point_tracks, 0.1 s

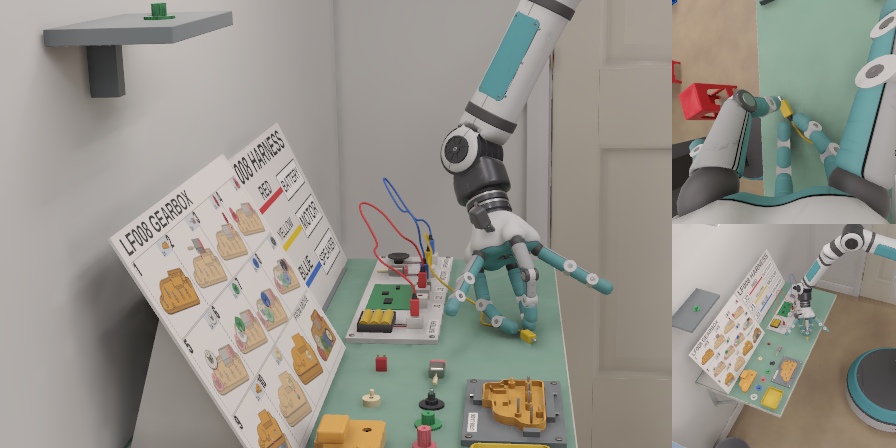R 250 125 1493, 23 89 -39, -22 44 87, 24, tips 0 -20 147, 113 -37 129, 12 16 147, -12 16 147, -112 -36 130. Camera 521, -4 -97 -24
0: (497.1, 236.2, 1.540)
1: (528.9, 310.7, 1.473)
2: (516.7, 322.9, 1.512)
3: (0.000, -0.020, 0.147)
4: (0.113, -0.037, 0.129)
5: (0.012, 0.016, 0.147)
6: (-0.012, 0.016, 0.147)
7: (-0.112, -0.036, 0.130)

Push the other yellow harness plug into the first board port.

0: (496.8, 239.7, 1.541)
1: (528.1, 314.6, 1.476)
2: (516.5, 326.0, 1.513)
3: (0.000, -0.018, 0.147)
4: (0.114, -0.037, 0.129)
5: (0.011, 0.014, 0.147)
6: (-0.011, 0.015, 0.147)
7: (-0.113, -0.036, 0.129)
